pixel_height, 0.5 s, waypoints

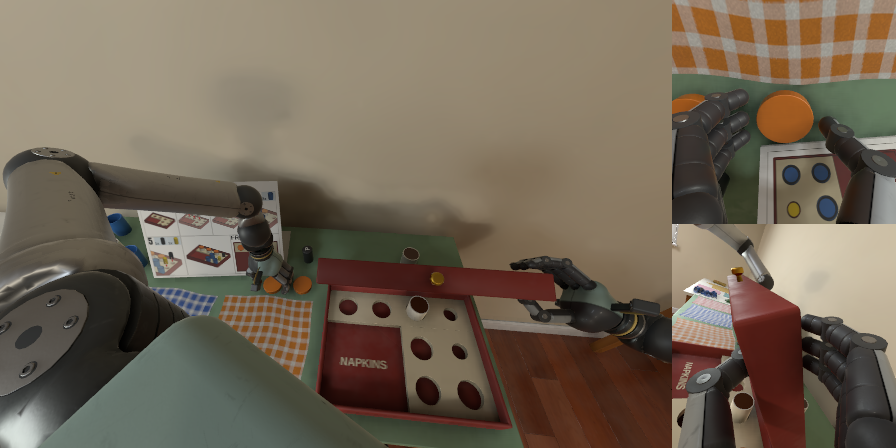R 354 398 240, -90 -17 40, 43 -46 78, 32, tips 0 -26 145, 23 24 147, 0 24 146, -23 25 147. L -197 659 388, -1 100 -1, -99 -1 13, 69, tips 0 44 145, 23 -42 147, 0 -42 146, -23 -42 147. Base. Head 32 46. Camera 682, 0 72 70, 100 0 0

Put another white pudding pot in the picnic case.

R524278284500500500499t500500499i500500500m500500500r500499499 L274269077500507500499t500500500i500500500m500501500r500499500 B500500500 E499500
